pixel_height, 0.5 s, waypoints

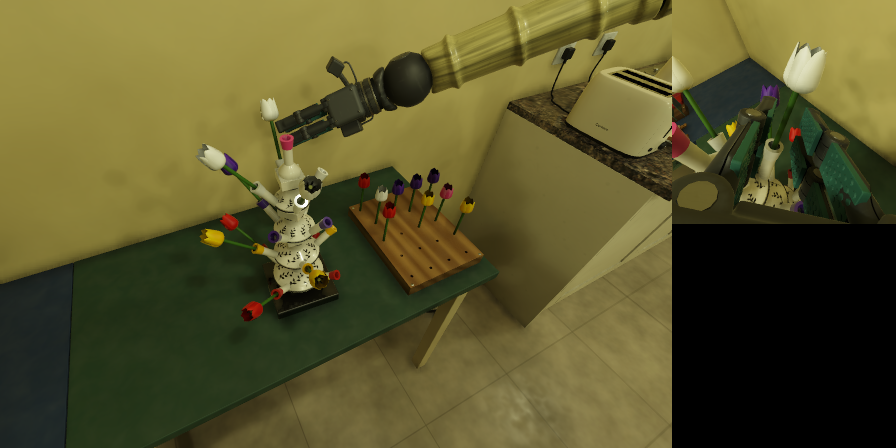R -76 339 568, -89 45 -2, 22 48 85, 26. Base. Camera 706, 2 72 69, 100 -3 0

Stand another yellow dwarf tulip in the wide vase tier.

R383111415503496502500 B500500500
